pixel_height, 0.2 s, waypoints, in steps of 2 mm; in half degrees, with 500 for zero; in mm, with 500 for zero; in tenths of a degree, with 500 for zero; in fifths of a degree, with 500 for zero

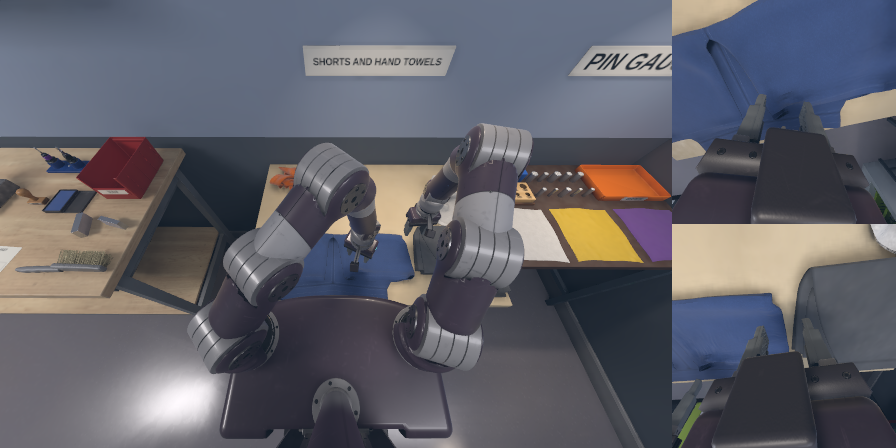R 290 719 418, 0 100 0, 100 0 9, 50. L 78 719 322, 2 100 8, 89 2 -46, 50. Base. Head 0 58. Camera 1622, 0 85 53, 100 0 0

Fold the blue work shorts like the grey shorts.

R409230448500505500500 L366258447502483499500 B500500500
